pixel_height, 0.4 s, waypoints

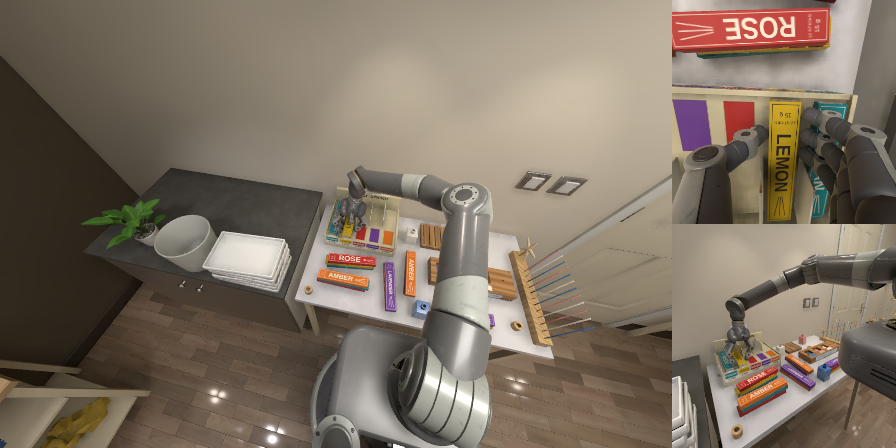R 60 844 630, -11 99 -5, -97 -9 22, 45, tips 0 -35 176, 30 32 178, 0 33 178, -30 33 178. Base. Camera 951, 0 79 61, 100 0 0

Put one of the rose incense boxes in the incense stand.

R348224118500502500506t500496500i500504500m500504500r500504500 B500500500
